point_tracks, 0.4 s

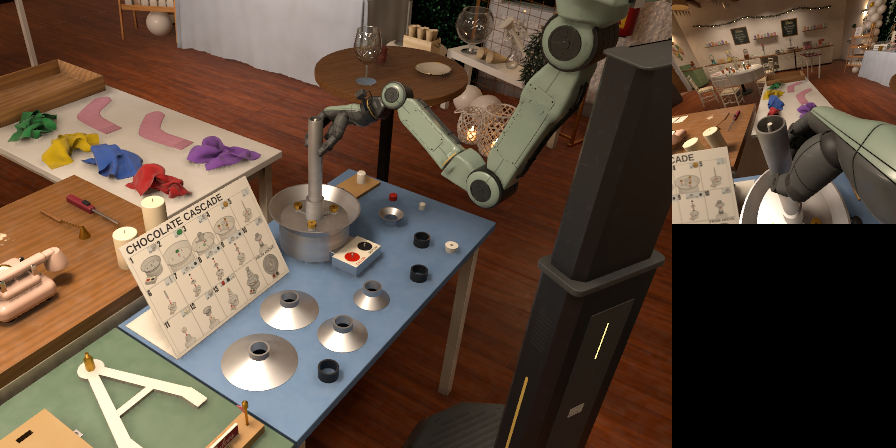R -54 -215 1714, -59 81 9, -56 -48 68, 32, tips 20 28 149, 30 78 150, 7 79 149, -13 52 68. Base. Camera 1113, 3 -83 -56
0: (341.0, 109.3, 1.703)
1: (320.6, 148.8, 1.696)
2: (310.5, 141.4, 1.731)
3: (0.020, 0.028, 0.149)
4: (0.030, 0.078, 0.150)
5: (0.007, 0.079, 0.149)
6: (-0.013, 0.052, 0.068)
base: (0.000, 0.000, 0.000)

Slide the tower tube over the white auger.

0: (341.1, 111.6, 1.706)
1: (319.3, 149.9, 1.704)
2: (312.1, 144.6, 1.729)
3: (0.023, 0.055, 0.142)
4: (0.028, 0.064, 0.145)
5: (0.007, 0.068, 0.145)
